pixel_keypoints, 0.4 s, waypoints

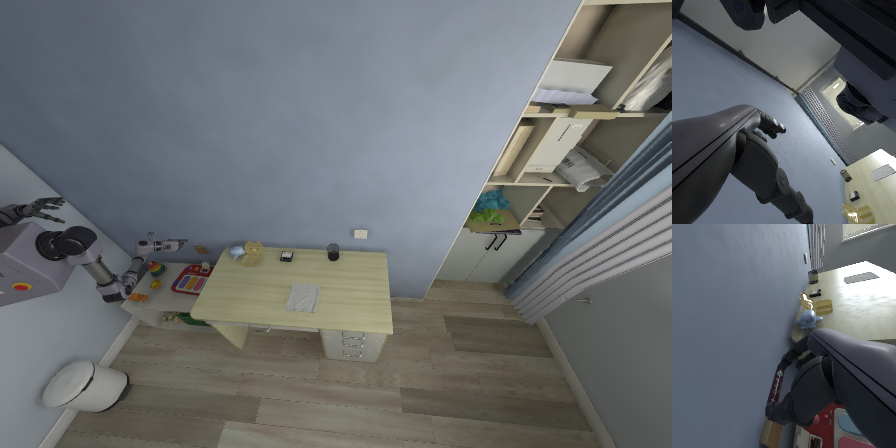R -1070 119 1560, 5 -10 99, 99 11 -4, 29, tips 15 15 124, 23 73 125, 5 45 63, -12 43 55, -28 41 51. L -1373 -50 1113, 85 30 43, -52 63 58, 96, tips 15 12 123, 26 -104 125, 5 -107 125, -16 -107 122, -39 -101 104. Base. Camera 2035, -3 -70 -71

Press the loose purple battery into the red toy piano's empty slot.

R342543550352537546356537546t503518497i499483496m500500500r500499500l500500500 L211495567t500500500i500498500r500499500l500498500
